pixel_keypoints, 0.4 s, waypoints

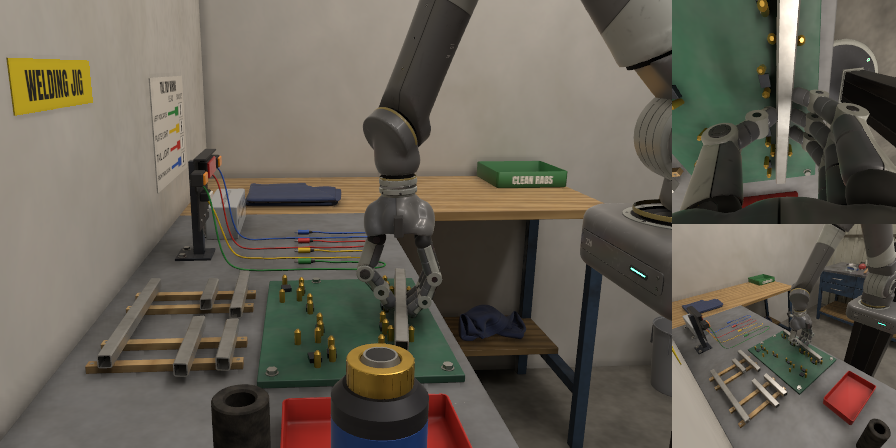R 108 121 1012, 5 97 25, 99 -2 -11, 14, tips 0 -20 175, 30 17 178, 0 18 178, -30 18 177. Base. Camera 417, 0 -97 -25

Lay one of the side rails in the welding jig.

R562508501557613501570612502t500518492i500489496m500491496r500491497 B500500500
